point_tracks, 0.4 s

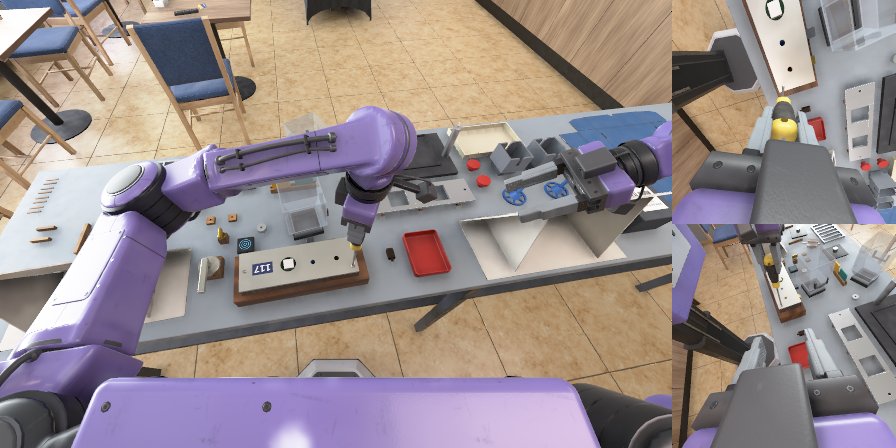R 315 -43 452, -82 31 48, 1 -84 54, 56. L 42 9 504, -5 52 85, 32 -80 51, 32. Base. Head 0 57. Camera 681, 0 -54 -84
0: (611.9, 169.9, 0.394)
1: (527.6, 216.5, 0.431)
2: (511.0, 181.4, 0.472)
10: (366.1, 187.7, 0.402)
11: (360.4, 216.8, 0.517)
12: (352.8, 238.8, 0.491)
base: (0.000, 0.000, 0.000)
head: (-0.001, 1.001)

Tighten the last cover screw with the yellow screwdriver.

0: (612.1, 169.8, 0.393)
1: (527.8, 216.6, 0.431)
2: (511.1, 181.5, 0.472)
10: (366.1, 183.1, 0.400)
11: (354.1, 222.6, 0.504)
12: (360.3, 230.2, 0.495)
head: (0.000, 0.999)
